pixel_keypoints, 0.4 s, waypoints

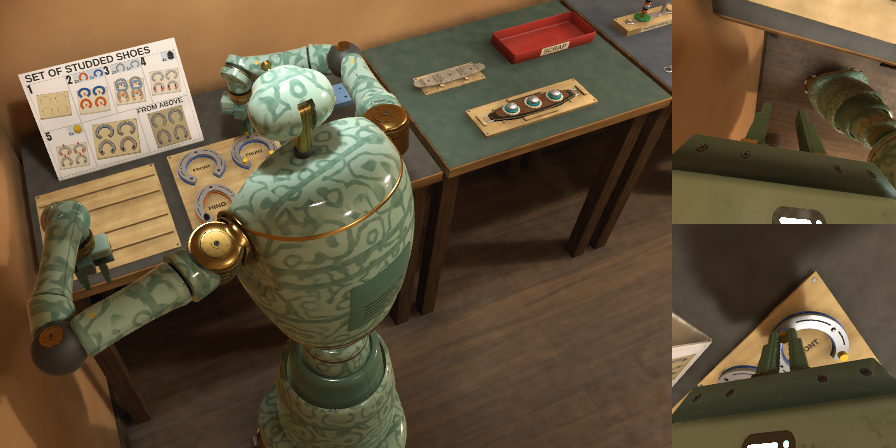R -259 -272 1866, 1 64 77, 99 9 -8, 13. L -533 127 1438, 2 64 77, 92 -30 23, 35. Base. Camera 1303, -1 -64 -77

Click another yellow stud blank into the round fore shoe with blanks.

R405312502408360502414360503 L245534500 B500500500
